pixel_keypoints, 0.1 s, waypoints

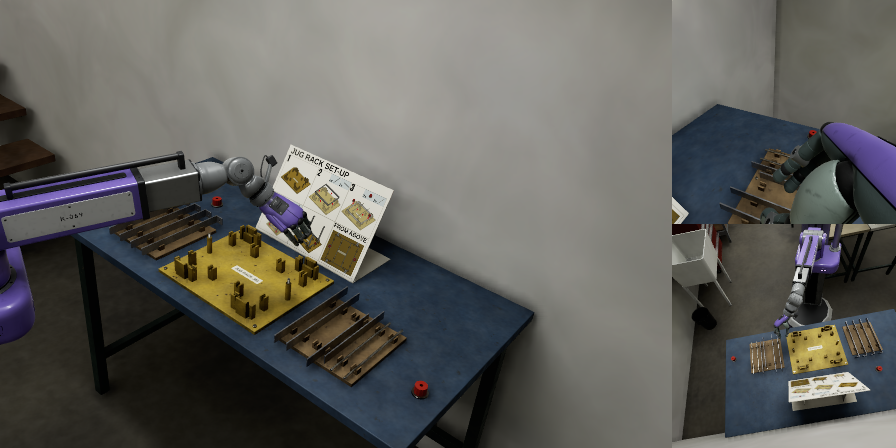R -88 13 1633, 26 53 81, 77 39 -50, 26, tips 15 25 122, 21 67 123, 4 65 123, -12 66 120, -28 69 108. Base. Camera 1105, 9 -86 -50

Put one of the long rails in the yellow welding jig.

R465520528469559521480567523t500505500i500498499m500500500r500501500l500499500
